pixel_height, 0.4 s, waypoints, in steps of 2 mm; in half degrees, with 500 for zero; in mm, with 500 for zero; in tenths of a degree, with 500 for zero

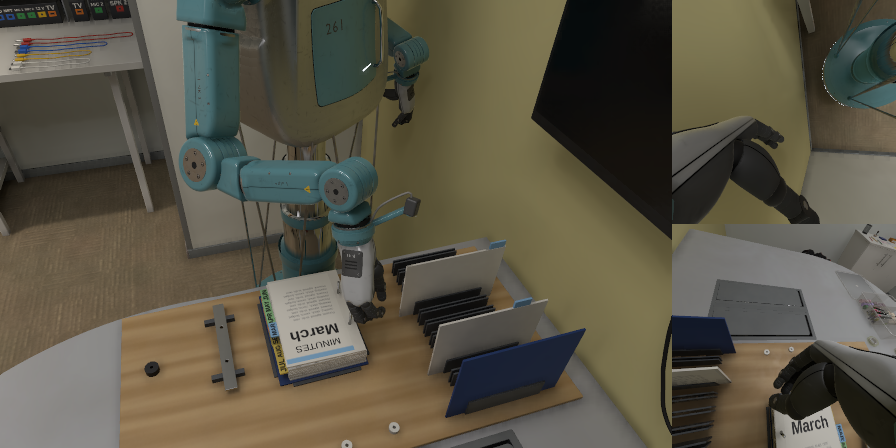R 84 651 550, 38 88 27, -30 39 -87, 9, tips 15 35 124, 21 58 125, 5 59 126. L 152 704 1314, -53 59 61, -65 -74 15, 96, tips 15 12 123, 21 -106 124, 4 -106 125. Base. Camera 1592, 1 66 75, 100 -2 0

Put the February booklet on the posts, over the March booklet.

R458292486470455522500t500500500i500500500m500500500 L383107444 B500500500
